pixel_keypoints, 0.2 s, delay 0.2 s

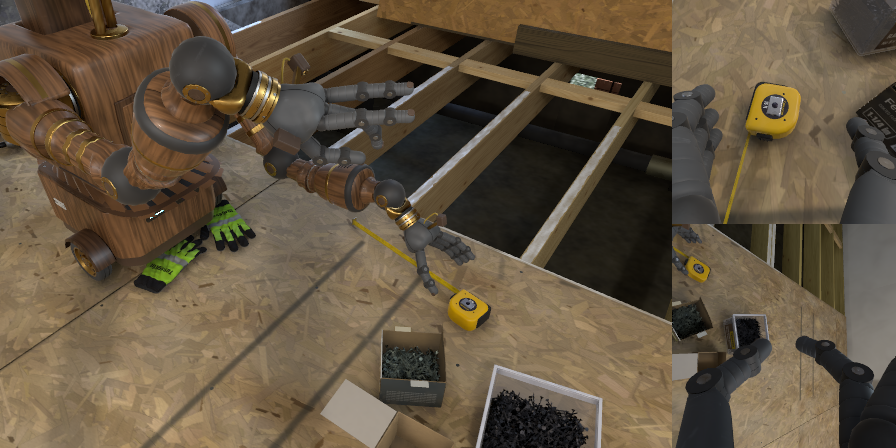R 38 -103 721, 83 32 45, 56 -41 -72, 22, tips 0 -21 145, 23 102 129, 0 19 147, -23 102 129. L 270 116 1264, 61 79 -2, -66 49 -57, 122, tips 0 70 145, 23 -69 147, 0 -69 147, -23 -69 147. Camera 1015, -1 -78 -63

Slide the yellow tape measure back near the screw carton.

R451331500517399502537373498t500500500i500501500m500499500r500500500 L566484478581570479614517483t500499500i500500500m500501499r500500500
